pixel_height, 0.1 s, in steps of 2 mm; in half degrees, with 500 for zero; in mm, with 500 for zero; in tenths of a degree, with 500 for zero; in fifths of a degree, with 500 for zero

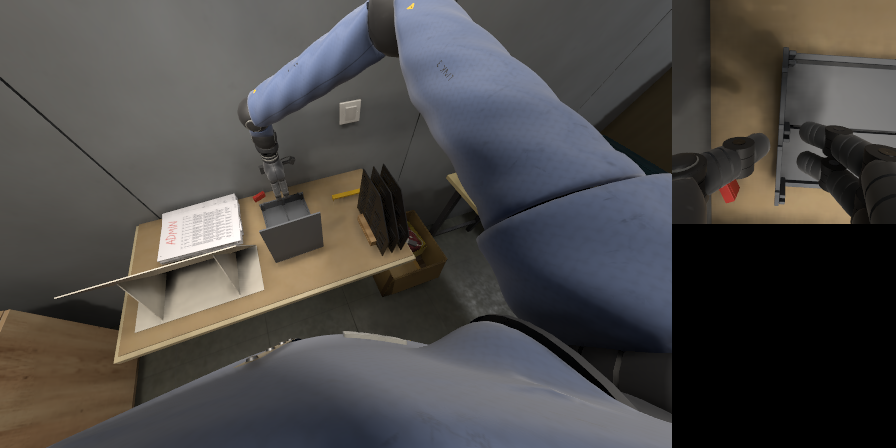R -233 709 634, -1 100 1, 37 1 -93, 26, tips 0 -25 177, 15 24 178, -15 24 178. Base. Head -5 56. Camera 1729, 0 83 55, 100 0 0

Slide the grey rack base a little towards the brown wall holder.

R280191510500500500500t500500500i500500500m500500500 B500500500
